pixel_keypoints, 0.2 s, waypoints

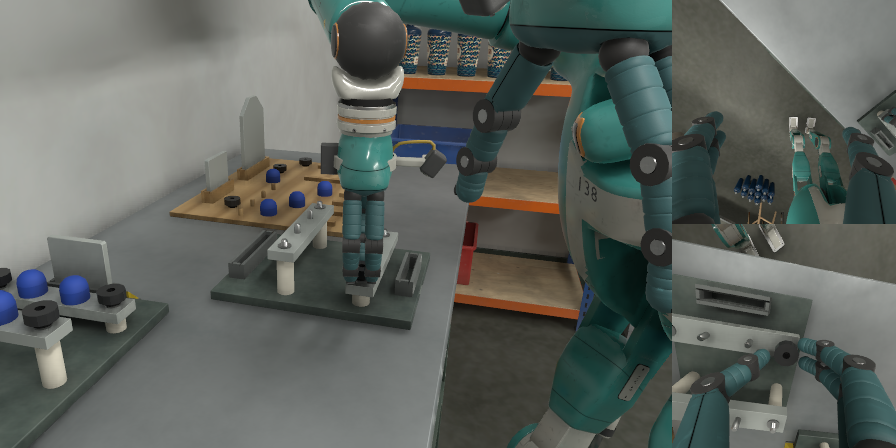R 29 41 622, -1 93 37, -4 37 -93, 30, tips 0 -24 145, 12 23 146, -12 24 147. L 120 -4 299, -2 93 36, -42 -34 84, 126, tips 0 75 145, 12 -74 147, -12 -74 147. Base. Camera 1180, 2 -93 -36

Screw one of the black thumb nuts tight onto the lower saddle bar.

R528398499515542492533566505t500500500i500500500m500500500 L760135501 B500500500
